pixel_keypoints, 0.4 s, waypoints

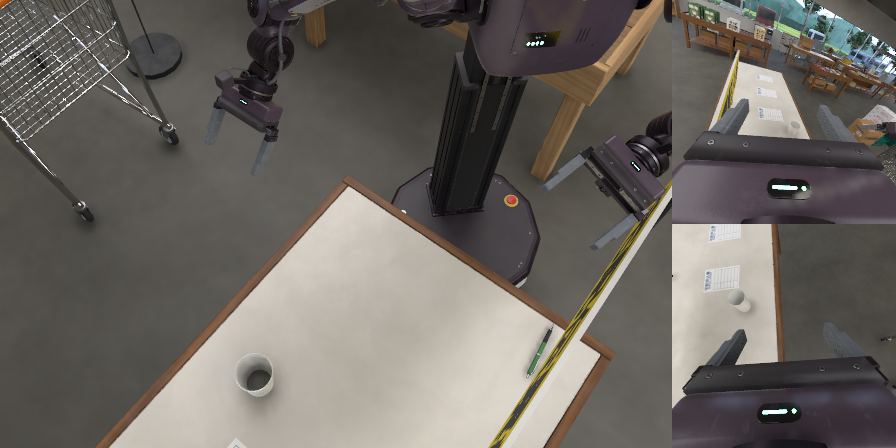R -193 -133 1172, -37 84 40, -78 -52 35, 110. L 349 -15 909, -79 59 -14, -61 -78 15, 98. Camera 1343, -3 -47 -88

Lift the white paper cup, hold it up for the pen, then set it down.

R421368515429477514377431510 L776359588703413602753472611
